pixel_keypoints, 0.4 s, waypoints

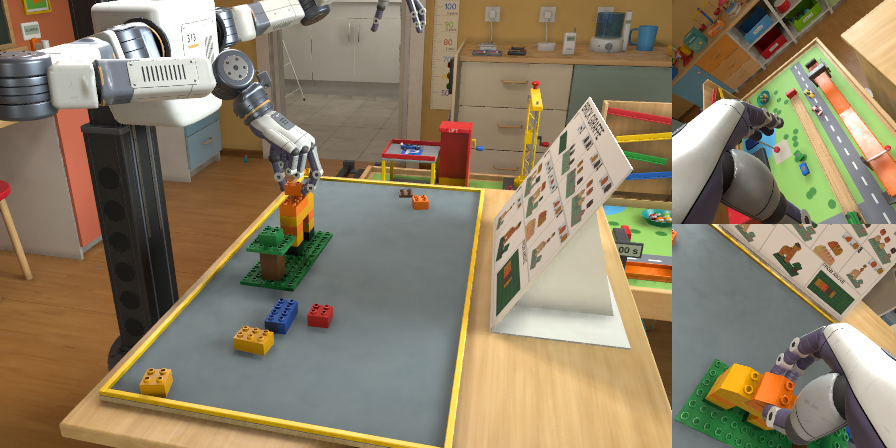R -73 -70 1110, 2 91 40, 96 10 -27, 25, tips 16 25 124, 24 66 125, 7 66 125, -10 43 56, -22 42 51. L 157 -506 1586, 1 91 40, -97 -9 24, 96, tips 15 12 123, 21 -106 124, 4 -106 125, -13 -107 122, -28 -104 102. Camera 517, -1 -91 -40

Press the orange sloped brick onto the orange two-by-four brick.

R456349501451444499468447503t504534487i497484494m498484493r500500500l501500500 L561138500
